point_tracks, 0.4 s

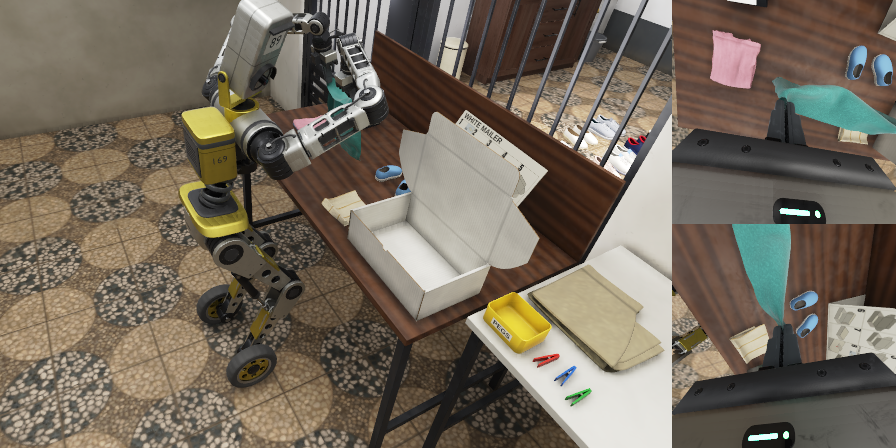R 70 -418 1634, 15 66 73, 86 -45 24, 2. L -28 -535 1761, 14 67 73, 49 60 -64, 2. Base. Camera 1824, 8 -76 -64
0: (351.1, 69.3, 1.546)
1: (352.7, 102.2, 1.631)
2: (358.1, 99.7, 1.636)
10: (322.2, 47.4, 1.674)
11: (328.8, 79.0, 1.754)
12: (326.0, 76.7, 1.768)
base: (0.000, 0.000, 0.000)

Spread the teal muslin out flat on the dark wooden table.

0: (351.1, 69.3, 1.546)
1: (352.9, 102.1, 1.631)
2: (358.0, 99.7, 1.636)
10: (322.1, 47.4, 1.674)
11: (328.7, 78.9, 1.755)
12: (326.1, 76.7, 1.768)
